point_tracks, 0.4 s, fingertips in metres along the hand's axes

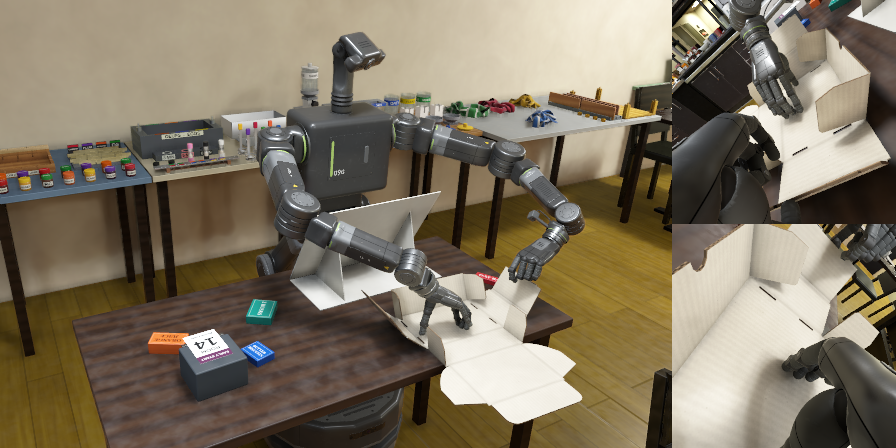R 277 265 1587, 3 93 36, 93 -15 33, 96, tips 13 -13 123, 21 99 126, 4 98 124, -12 102 122, -28 101 104. L 505 163 1669, -22 94 27, 80 1 60, 26, tips 16 -19 106, 16 -76 108, 7 -44 74, -10 -40 66, -22 -39 60. Base. Camera 885, 3 -92 -40
0: (443.2, 283.6, 1.544)
1: (421.9, 329.7, 1.568)
2: (460.7, 320.5, 1.606)
3 thumb: (0.013, -0.013, 0.123)
4 index: (0.021, 0.099, 0.126)
5 middle: (0.004, 0.098, 0.124)
6 ring: (-0.012, 0.102, 0.122)
7 little: (-0.028, 0.101, 0.104)
10: (533.1, 241.7, 1.637)
11: (524.9, 282.2, 1.683)
12: (514.5, 282.9, 1.655)
13 thumb: (0.016, -0.019, 0.106)
14 index: (0.016, -0.076, 0.108)
15 middle: (0.007, -0.044, 0.074)
16 ring: (-0.010, -0.040, 0.066)
17 little: (-0.022, -0.039, 0.060)
base: (0.000, 0.000, 0.000)

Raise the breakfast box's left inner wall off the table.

0: (442.2, 289.3, 1.555)
1: (420.2, 334.6, 1.578)
2: (457.9, 326.3, 1.617)
3 thumb: (0.015, -0.007, 0.125)
4 index: (0.021, 0.100, 0.126)
5 middle: (0.004, 0.102, 0.125)
6 ring: (-0.012, 0.103, 0.122)
7 little: (-0.028, 0.102, 0.104)
10: (523.3, 230.5, 1.604)
11: (513.2, 272.7, 1.645)
12: (502.7, 272.2, 1.617)
13 thumb: (0.016, -0.018, 0.106)
15 middle: (0.007, -0.044, 0.075)
16 ring: (-0.010, -0.041, 0.067)
17 little: (-0.021, -0.039, 0.060)
